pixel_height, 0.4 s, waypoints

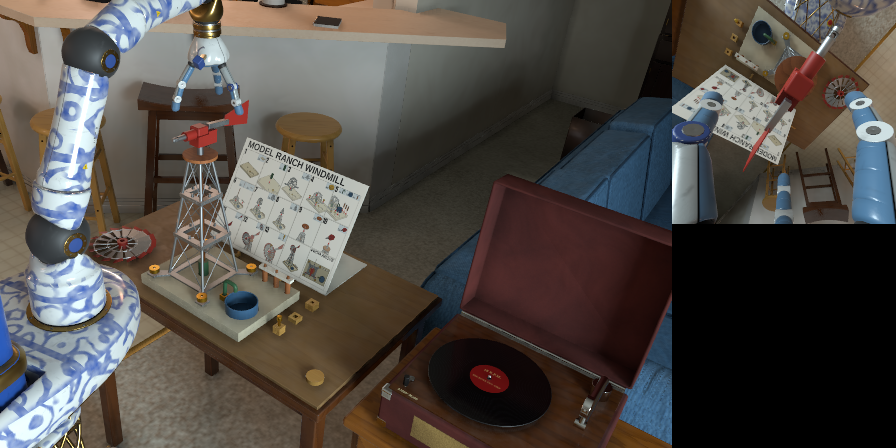R -241 523 1401, 4 100 1, -84 3 55, 142, tips 0 -82 147, 71 41 147, -70 41 147. Base. Camera 1009, 4 51 86, 100 -8 0

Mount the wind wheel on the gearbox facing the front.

R205098486502500500493t500509499i492496499m507496499 B500500500
